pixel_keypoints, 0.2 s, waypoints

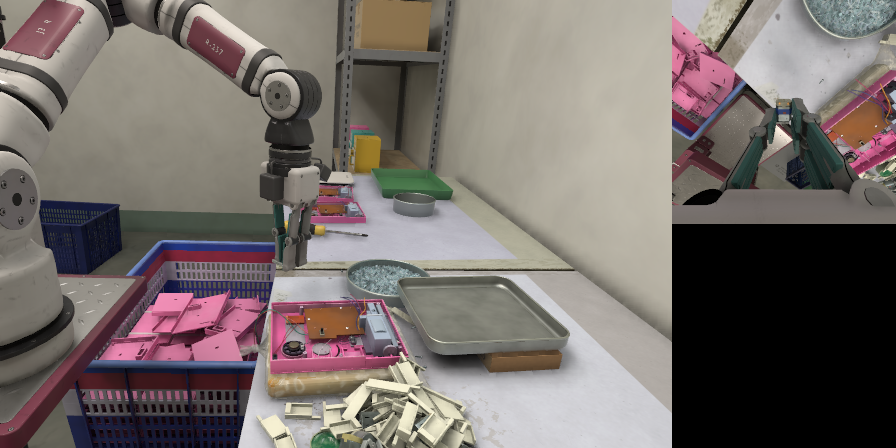R -77 49 692, -6 95 32, 76 25 -60, 18. Camera 1110, 4 -95 -32

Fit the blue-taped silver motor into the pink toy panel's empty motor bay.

R459434467447544458465549481
